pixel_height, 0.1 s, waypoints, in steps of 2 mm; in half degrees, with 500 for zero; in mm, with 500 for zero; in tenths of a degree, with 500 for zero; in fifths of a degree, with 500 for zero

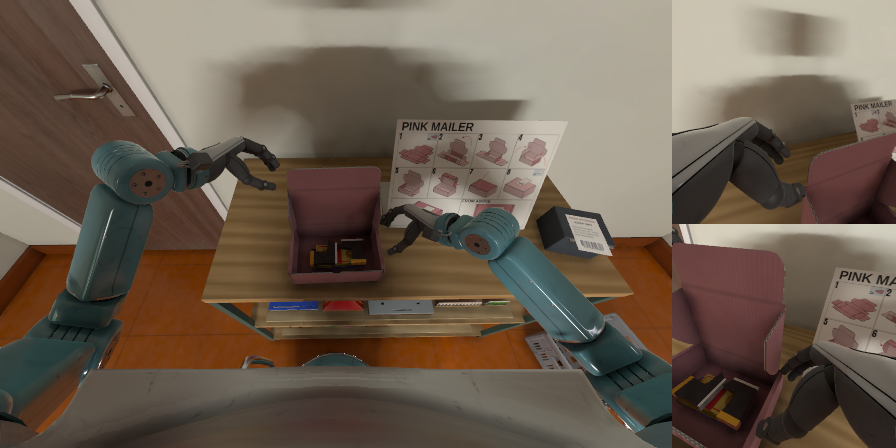R 130 489 294, -55 83 -6, -4 5 100, 70, tips 15 4 124, 21 90 126, 4 89 125. L -136 343 356, 66 74 11, 4 10 -99, 40, tips 15 -19 124, 21 -74 125, 4 -75 126. Base. Head 0 56. Camera 1357, 0 83 56, 100 0 0

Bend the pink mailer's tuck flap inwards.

R385236431500500499501t500499500i500499499m500500500 L270174506500500499501t500500500i500500500m500500499 B500500500 E500500
